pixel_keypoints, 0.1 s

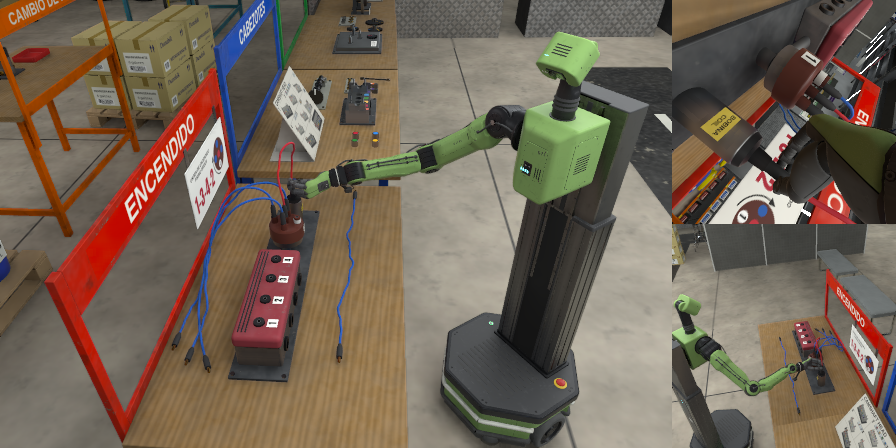R -152 -135 1845, -87 -20 45, -46 65 -61, 9, tips 13 32 125, 20 57 126, 4 55 125, -12 49 121. Base. Camera 1149, -3 -81 -59

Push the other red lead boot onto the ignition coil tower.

R485454505458444504455448508t508544477i499475488m500488494r501496498
